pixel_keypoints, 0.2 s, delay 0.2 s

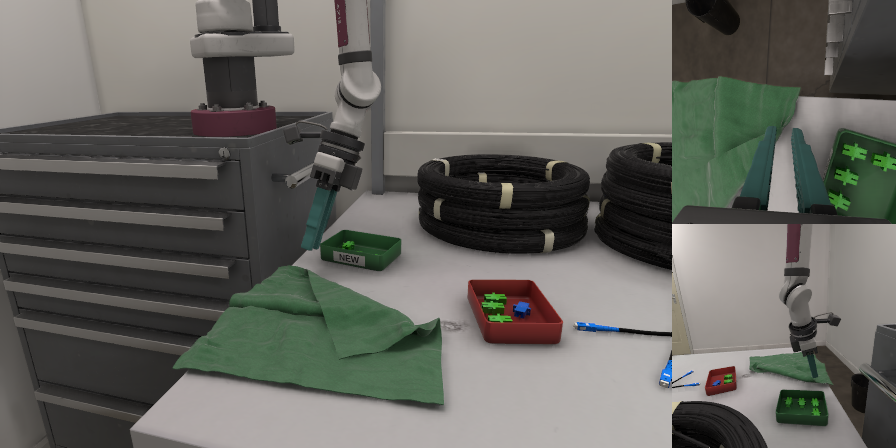R -38 28 753, -29 95 13, 32 -3 95, 18. Camera 1085, -3 -95 -32

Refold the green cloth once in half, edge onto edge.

R503432372476557391491552390
